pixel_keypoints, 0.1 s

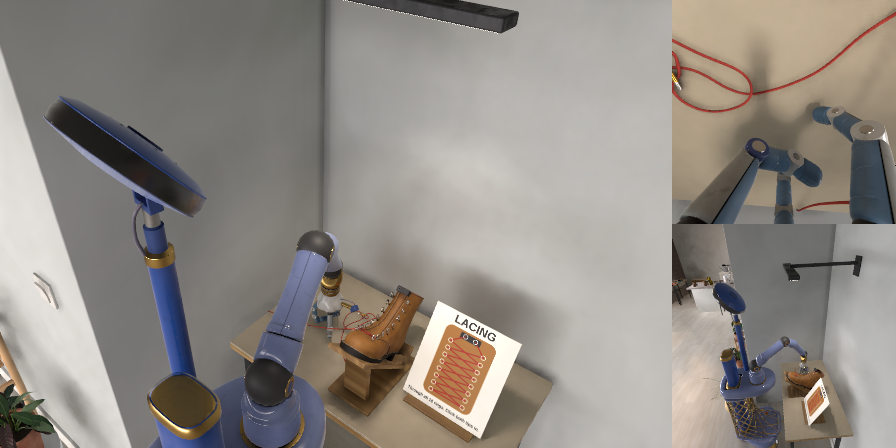R -21 338 1852, -2 82 57, -86 27 -42, 63, tips 0 29 102, 39 22 147, -39 22 147. Base. Camera 2174, 2 -82 -57

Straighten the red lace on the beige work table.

R493608499502642498483653500t500499500i500500500m500500500 B509503500
